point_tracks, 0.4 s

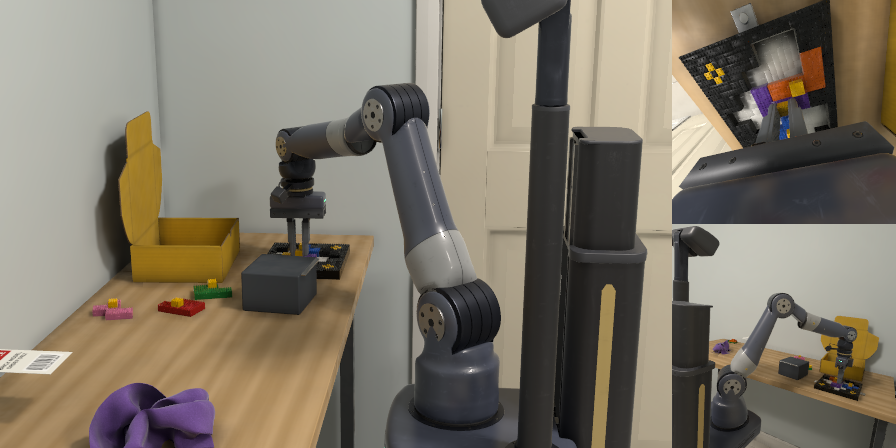R -77 53 1956, 2 96 26, -99 -2 12, 15. Base. Camera 585, -1 -97 -26
0: (296.8, 192.7, 1.924)
1: (306.4, 248.5, 1.954)
2: (290.1, 248.2, 1.958)
base: (0.000, 0.000, 0.000)

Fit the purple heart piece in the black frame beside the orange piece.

0: (296.7, 192.9, 1.925)
1: (309.9, 248.7, 1.953)
2: (286.5, 248.2, 1.959)
base: (0.000, 0.000, 0.001)
